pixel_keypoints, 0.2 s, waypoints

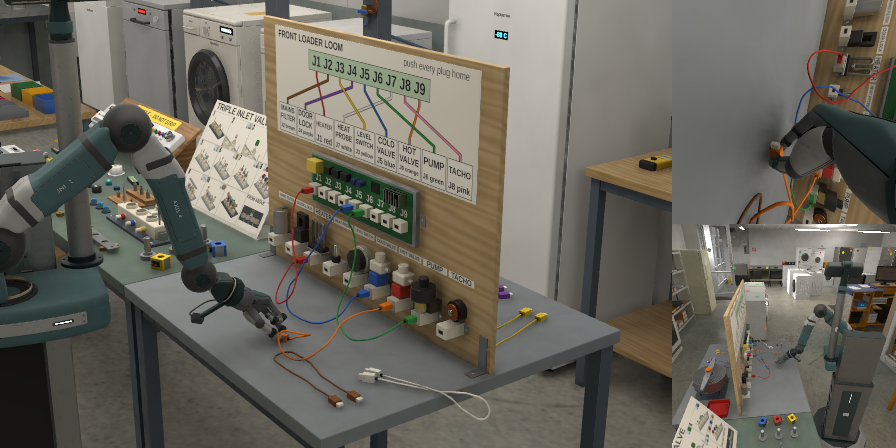R -121 245 2264, 66 75 -9, 39 -24 89, 1, tips 15 35 124, 16 58 125, 6 44 69. Base. Camera 995, -1 -94 -33

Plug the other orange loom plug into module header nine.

R410599499443661500446659498t501513496i502488496m500500497 B500500500
